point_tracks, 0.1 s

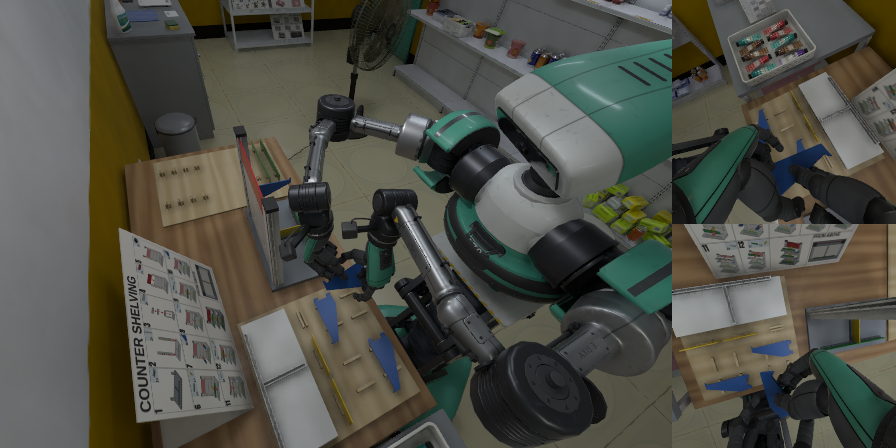R 11 115 688, 66 65 37, -64 23 74, 0, tips 15 42 124, 23 54 125, 6 54 126, -10 43 56, -22 42 51. L 32 121 693, -52 30 80, -37 -92 11, 47, tips 15 -4 124, 15 -89 124, 6 -44 74, -10 -40 66, -22 -40 59. Base. Camera 1582, 9 -66 -75
0: (302.0, 240.5, 0.644)
1: (342.8, 274.3, 0.680)
2: (336.9, 275.2, 0.695)
3: (0.015, 0.042, 0.124)
4: (0.023, 0.054, 0.125)
5: (0.006, 0.054, 0.126)
6: (-0.010, 0.043, 0.056)
7: (-0.022, 0.042, 0.051)
10: (383.8, 266.5, 0.597)
11: (343.5, 262.9, 0.697)
12: (354.7, 291.0, 0.689)
13: (0.015, -0.004, 0.124)
14: (0.015, -0.089, 0.124)
15: (0.006, -0.044, 0.074)
16: (-0.010, -0.040, 0.066)
17: (-0.022, -0.040, 0.059)
base: (0.000, 0.000, 0.000)

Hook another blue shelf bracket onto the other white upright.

0: (302.0, 240.4, 0.644)
1: (342.8, 274.2, 0.680)
2: (337.0, 275.2, 0.695)
3: (0.017, 0.060, 0.117)
4: (0.022, 0.045, 0.121)
5: (0.005, 0.044, 0.121)
6: (-0.010, 0.042, 0.056)
7: (-0.021, 0.042, 0.051)
10: (391.4, 264.6, 0.580)
11: (349.0, 261.1, 0.680)
12: (360.6, 290.1, 0.672)
13: (0.015, -0.004, 0.123)
17: (-0.021, -0.040, 0.060)
